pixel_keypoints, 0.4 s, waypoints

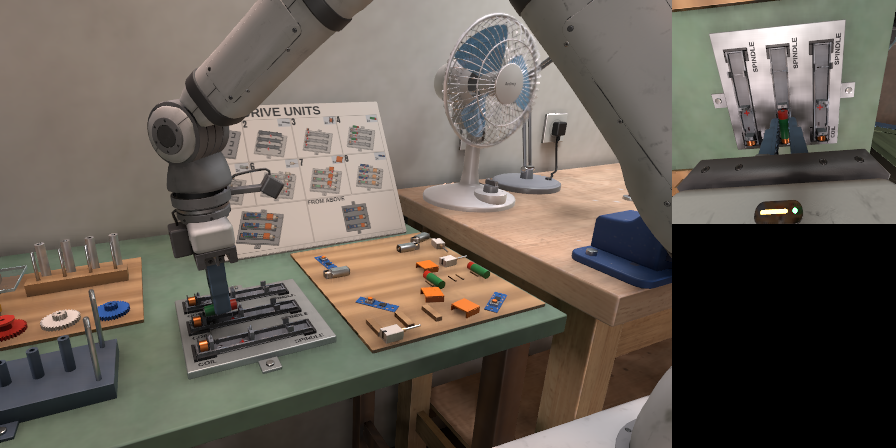R -153 101 583, 6 93 36, 40 30 -86, 13. Camera 1172, 0 -94 -33

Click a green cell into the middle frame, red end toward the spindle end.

R377496514385617498388628517
